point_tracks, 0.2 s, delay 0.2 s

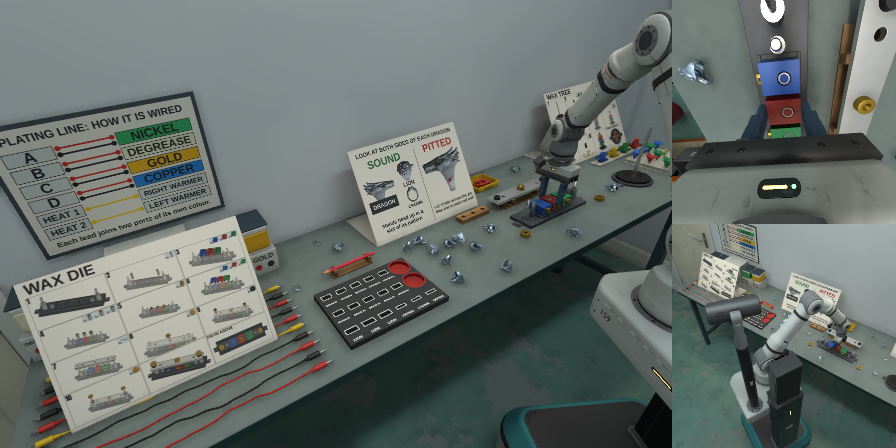R 693 -86 1199, 9 85 53, -47 -43 77, 47. Base. Camera 670, -9 -85 -53
0: (558.2, 161.8, 1.135)
1: (559.4, 200.5, 1.173)
2: (540.2, 192.6, 1.224)
base: (0.000, 0.000, 0.000)

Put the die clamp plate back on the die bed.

0: (558.4, 160.8, 1.133)
1: (561.9, 200.4, 1.165)
2: (538.5, 190.8, 1.228)
